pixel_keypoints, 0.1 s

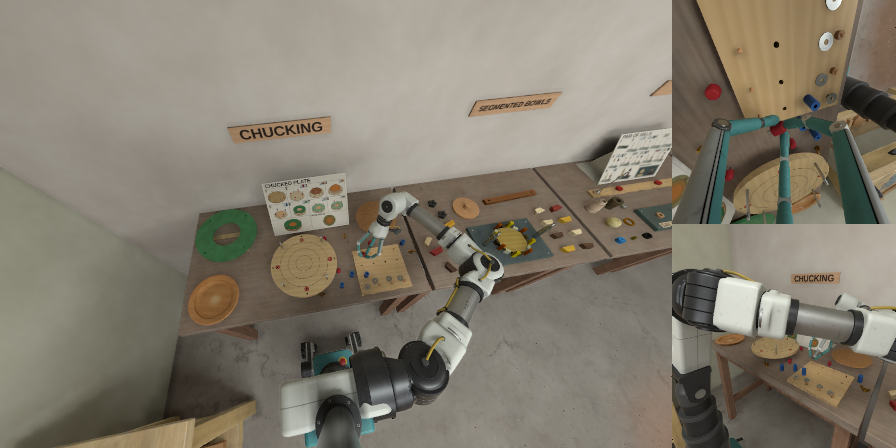R 133 143 1017, -27 74 61, -43 47 -77, 12, tips 0 -15 199, 4 3 195, -13 9 199. Base. Head -10 58. Camera 1005, 0 -53 -85

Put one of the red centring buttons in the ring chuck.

R535514515522544489521545498t500514495i493496497m515482492 B500500500 E500500
